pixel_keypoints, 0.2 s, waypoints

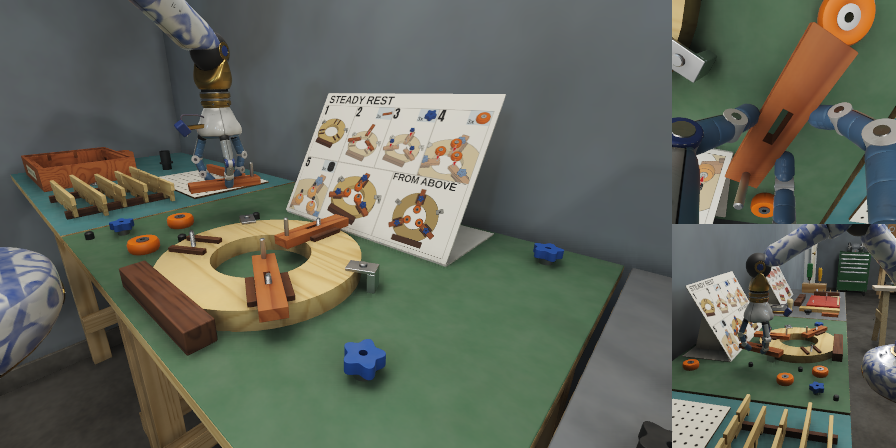R -243 -101 798, 1 93 36, -49 -31 82, 45, tips 0 -31 147, 26 16 146, -26 16 146. Base. Camera 279, -1 -94 -35

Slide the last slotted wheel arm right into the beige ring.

R375343425383438431382430425t500506498i499496500m501496499
